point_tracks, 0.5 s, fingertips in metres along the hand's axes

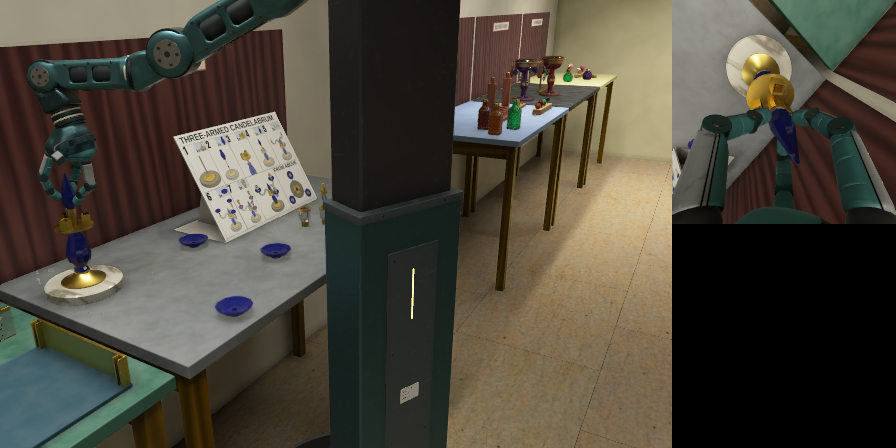R -572 -65 1243, -28 86 43, -88 -41 25, 30, tips 0 -26 152, 17 10 153, -21 12 152. Base. Camera 587, -2 -94 -35
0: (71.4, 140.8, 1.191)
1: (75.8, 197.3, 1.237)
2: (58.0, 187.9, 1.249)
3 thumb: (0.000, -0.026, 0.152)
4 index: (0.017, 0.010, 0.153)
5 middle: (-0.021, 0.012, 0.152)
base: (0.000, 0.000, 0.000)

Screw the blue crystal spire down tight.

0: (71.4, 144.5, 1.191)
1: (72.9, 198.5, 1.241)
2: (63.4, 192.8, 1.250)
3 thumb: (0.000, -0.001, 0.140)
4 index: (-0.013, -0.008, 0.131)
5 middle: (0.008, -0.004, 0.134)
